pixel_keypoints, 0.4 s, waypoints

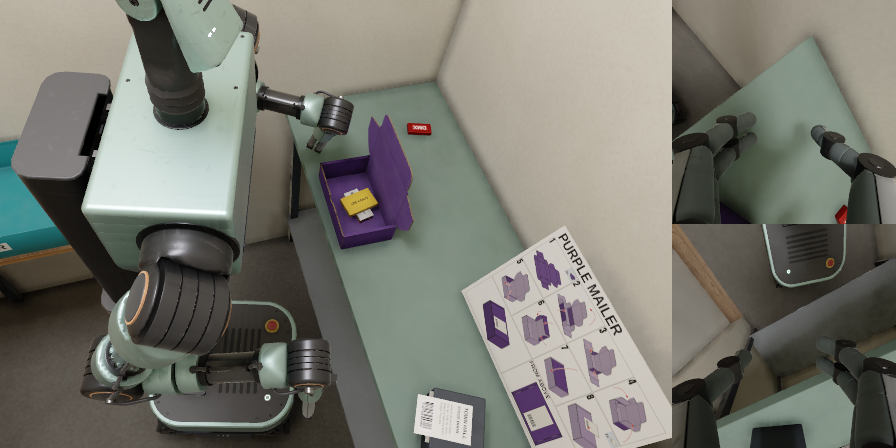R -45 327 1033, -1 44 90, 14 -89 43, 67, tips 0 -43 145, 12 41 146, -12 42 146. L -40 -251 1382, -17 -4 98, 44 -90 4, 56, tips 0 37 146, 12 -36 147, -12 -36 146. Base. Camera 1136, 10 -50 -86

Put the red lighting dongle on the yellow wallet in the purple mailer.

R475724501473775499480704502t500500500i500500500m500501499 L526300538522290533508329535i500500500m500500500 B500500500
